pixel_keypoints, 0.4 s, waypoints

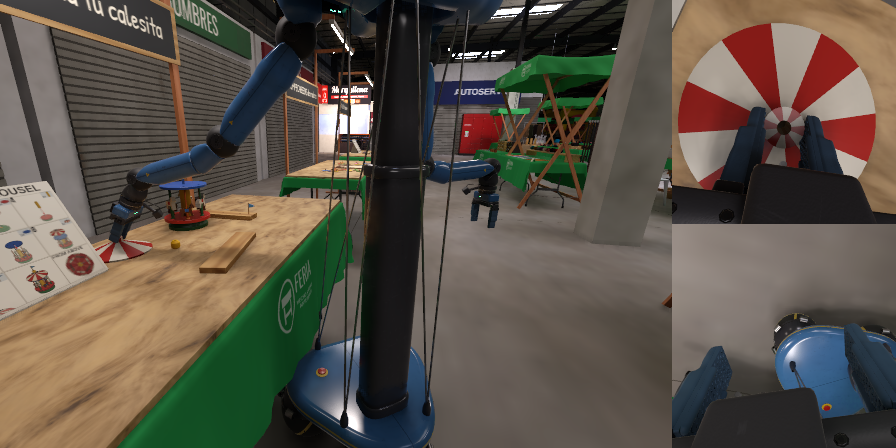R 612 -10 1291, 0 96 28, 24 28 -93, 94. L -748 42 1060, -48 85 22, -5 -28 96, 31. Base. Camera 1168, 1 -96 -28

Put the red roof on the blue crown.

R648453500 L294464498286507493279512503 B500500500
